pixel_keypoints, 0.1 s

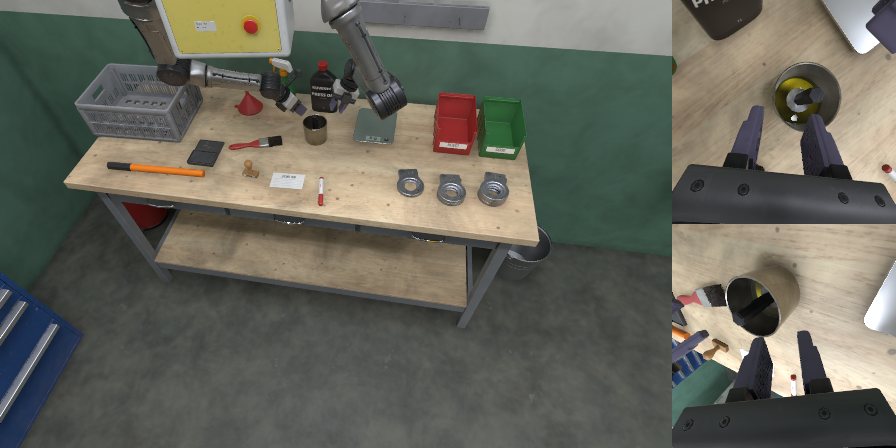R 3 -460 1599, -42 55 72, 90 16 40, 28. L -146 -459 1608, 52 23 83, 56 64 -53, 40. Base. Camera 2053, -2 -60 -80

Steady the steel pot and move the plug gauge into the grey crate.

R511291515491326510502331511 L442311502467337499461325500 B500500500
